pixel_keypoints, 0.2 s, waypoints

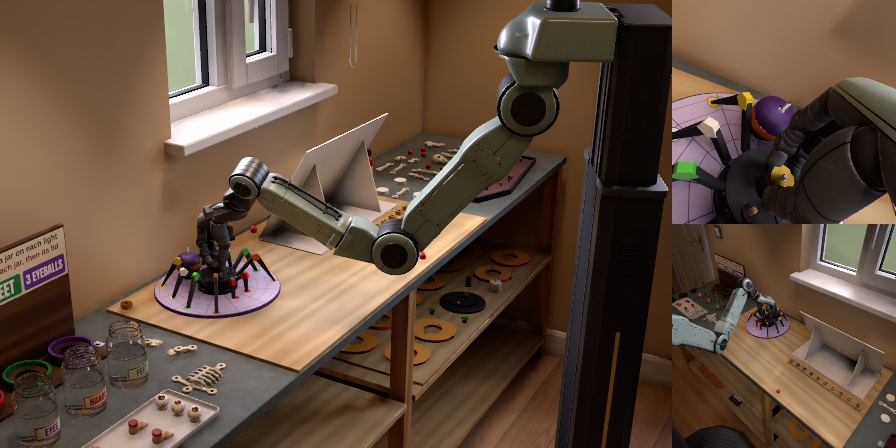R -272 83 2191, 0 93 38, -60 -30 74, 15, tips 20 40 148, 31 73 149, 8 75 149, -14 50 69. Base. Camera 979, 1 -93 -37

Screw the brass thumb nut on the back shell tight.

R378480500383555503378550498t503537483i497483493m499481491r500501499
